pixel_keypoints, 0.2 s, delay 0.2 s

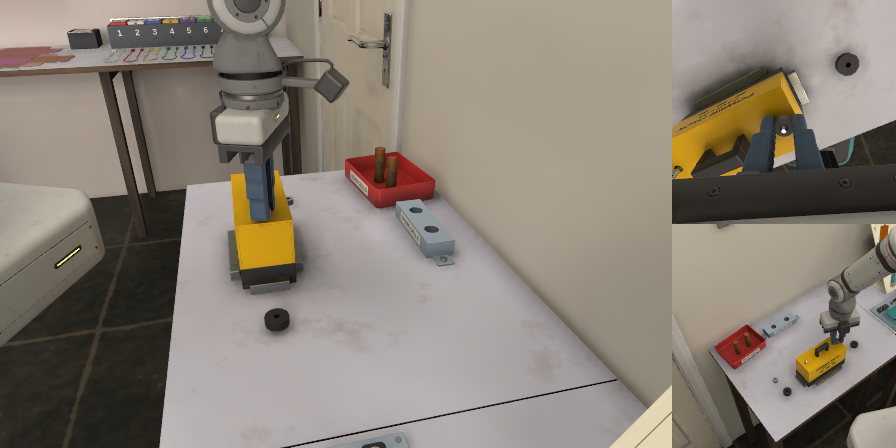R -86 -22 566, 0 87 49, -15 48 -86, 16. Base. Camera 1182, -1 -87 -49

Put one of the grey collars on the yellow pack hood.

R419325503432461512421488494 B500500500
